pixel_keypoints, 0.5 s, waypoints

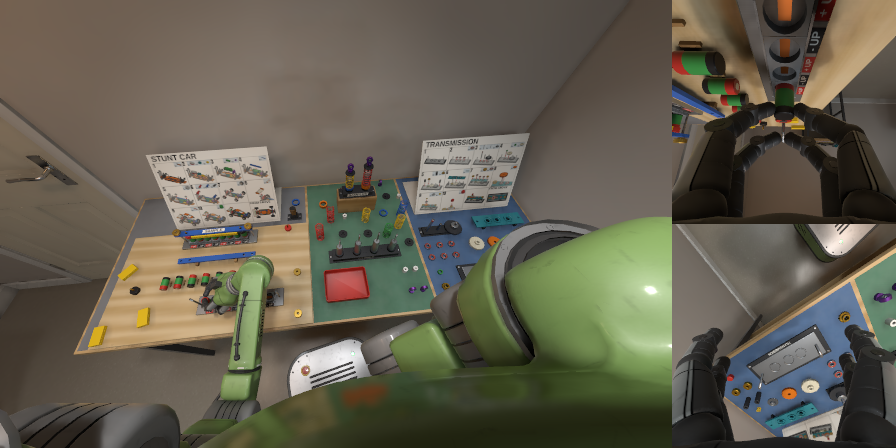R 517 193 607, 0 55 84, -90 -37 24, 126, tips 18 -74 147, 18 74 147, -18 74 147, -18 -74 147. L -387 232 699, -74 43 52, 10 83 -54, 17, tips 18 17 147, 18 -17 147, -18 -10 144, -18 8 144. Base. Camera 792, 0 -55 -84

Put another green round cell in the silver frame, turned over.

R726582500719623500660587500 L392593495375614508376604496t500496499i500507498m500500500r500500500 B500500500
